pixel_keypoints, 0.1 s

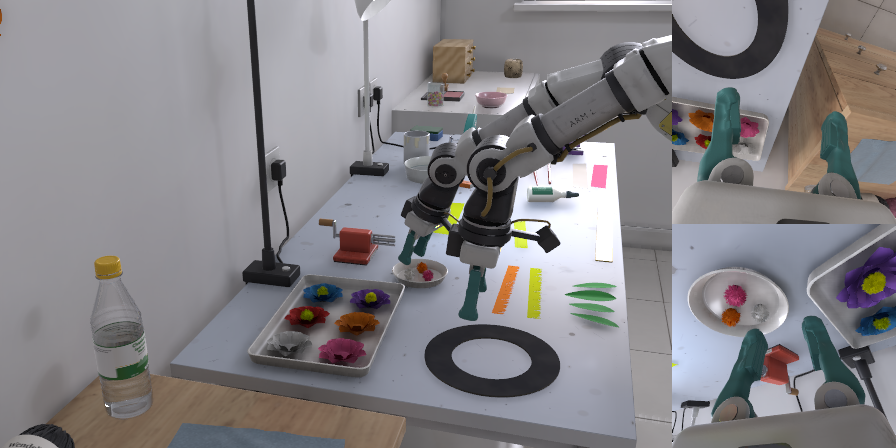R 143 52 1375, -25 79 56, -63 30 -72, 32. L 190 101 1018, -7 91 40, -31 36 -88, 72. Camera 1386, -3 -93 -37

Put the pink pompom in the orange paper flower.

R608461511596531512579542515 L649488500630630500640586500
